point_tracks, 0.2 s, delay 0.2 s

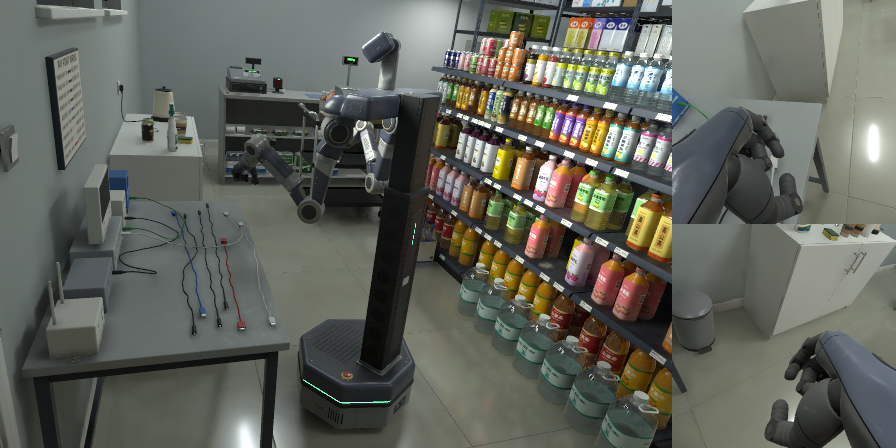R -24 -295 2337, -30 95 9, -80 -30 53, 13, tips 17 27 106, 17 67 108, 7 44 74, -10 40 66, -21 39 60. L -343 -160 1921, 10 79 61, 80 30 -53, 9, tips 18 -29 106, 18 -64 108, 7 -43 74, -10 -41 66, -21 -39 59. Base. Camera 752, 10 -92 -37
0: (337.5, 138.3, 2.327)
1: (332.7, 163.0, 2.328)
2: (327.4, 161.4, 2.346)
3: (0.017, 0.027, 0.106)
4: (0.017, 0.067, 0.108)
5: (0.007, 0.044, 0.074)
6: (-0.010, 0.040, 0.066)
7: (-0.021, 0.039, 0.060)
10: (242.1, 156.5, 1.848)
11: (251.4, 183.7, 1.913)
12: (246.2, 181.8, 1.929)
13: (0.018, -0.029, 0.106)
14: (0.018, -0.064, 0.108)
15: (0.007, -0.043, 0.074)
16: (-0.010, -0.041, 0.066)
17: (-0.021, -0.039, 0.059)
base: (0.000, 0.000, 0.000)

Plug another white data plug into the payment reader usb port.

0: (337.4, 138.3, 2.326)
1: (332.8, 163.0, 2.328)
2: (327.4, 161.4, 2.345)
4: (0.017, 0.067, 0.107)
5: (0.007, 0.044, 0.073)
7: (-0.021, 0.040, 0.060)
14: (0.018, -0.064, 0.107)
17: (-0.021, -0.038, 0.059)
base: (-0.014, -0.010, -0.087)
